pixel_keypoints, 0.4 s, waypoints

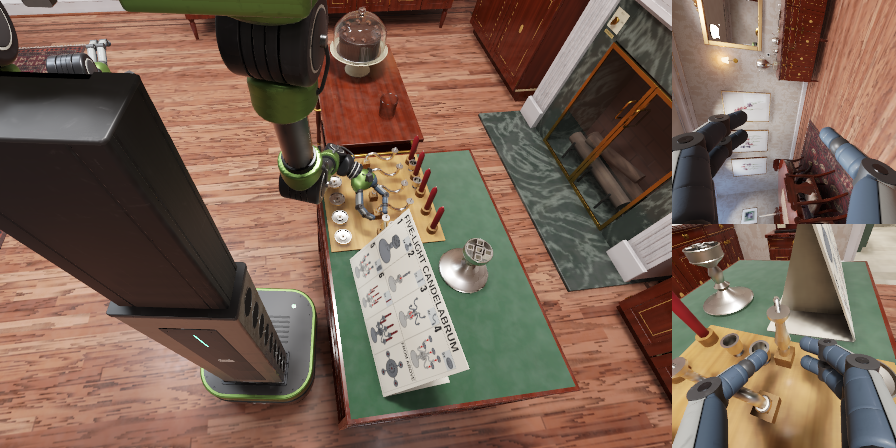R 138 -38 1142, 40 92 2, -88 39 -26, 35, tips 0 -27 146, 12 25 146, -12 25 146. L -625 -447 953, -22 -72 66, 1 67 74, 80, tips 0 49 146, 12 -48 147, -12 -48 147. Base. Camera 1817, 2 -53 -85

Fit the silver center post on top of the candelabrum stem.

R531445499553489501537500498t500500500i500500500m500500500 L266288500286288503266229497t500500500i500500500m500500500 B500500500
